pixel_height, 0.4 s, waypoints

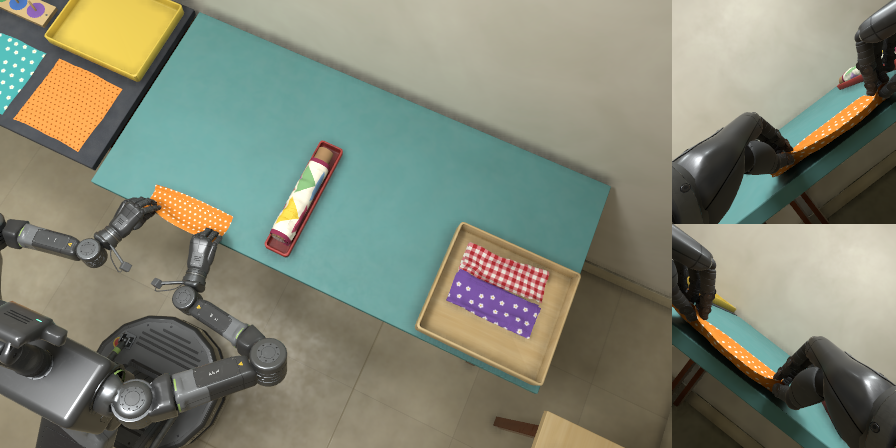R -375 1588 428, 13 71 69, 13 -70 70, 0, tips 16 33 124, 22 47 125, 4 47 125, -13 47 122, -28 49 109. L -539 1589 506, 44 72 54, -45 70 -56, 0, tips 15 -42 126, 21 -55 127, 4 -52 126, -12 -47 122, -28 -49 110. Base. Camera 1626, 1 96 28, 100 -1 0

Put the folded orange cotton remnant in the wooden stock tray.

R207226066498500501500t501516495i499492497m501496498r500500500l500501500 L154200066499500501501t501484494i499512496m500505497r500499500l500500500 B500500500
